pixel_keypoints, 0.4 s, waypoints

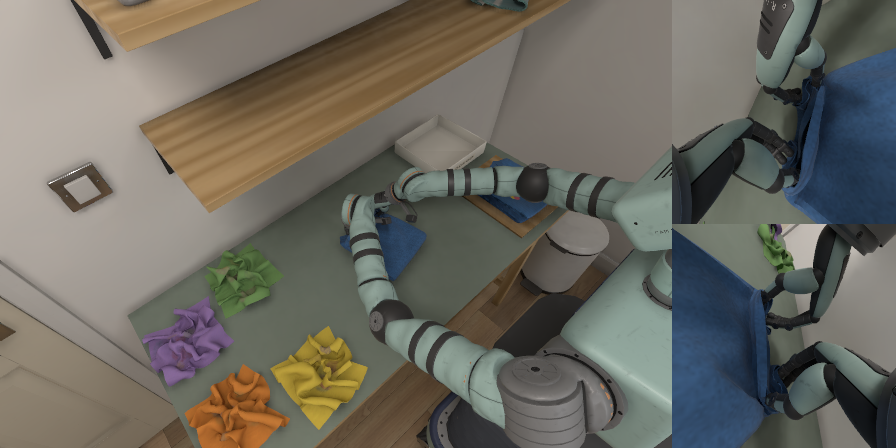R 117 -34 1173, 4 36 93, -100 -6 7, 18, tips 13 24 104, 18 54 106, 4 54 106. L 47 31 1127, 2 74 68, 24 65 -72, 17, tips 13 -24 104, 18 -55 106, 4 -54 105. Base. Camera 1720, -7 -62 -78

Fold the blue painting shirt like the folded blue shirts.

R538456500545482500528481500t499494501i500507499m499507499 L515466500517523496512505504t499507500i500493499m500493500 B500500500
